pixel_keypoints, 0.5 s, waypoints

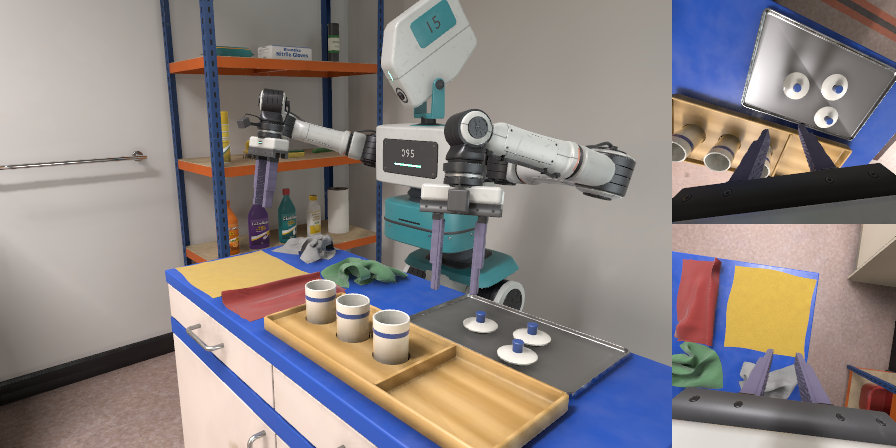R -193 -59 1286, -12 98 13, -60 -18 78, 40. L 199 102 821, -7 100 5, 92 9 -38, 52. Base. Camera 404, -1 -97 -24

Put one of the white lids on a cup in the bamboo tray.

R431397501432468500421463500 L645501540658606545620597544 B500500500
